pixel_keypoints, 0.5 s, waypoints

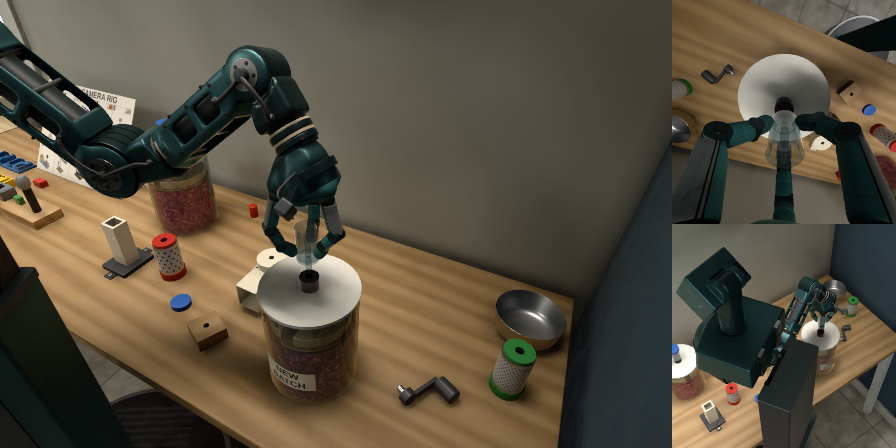R -42 29 610, 0 81 58, -77 -37 52, 29, tips 0 -22 152, 20 12 152, -20 12 152. Base. Camera 671, 0 -81 -58

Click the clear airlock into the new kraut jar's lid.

R468438515480548521463533508t500518492i476487486m525486486 B500500500
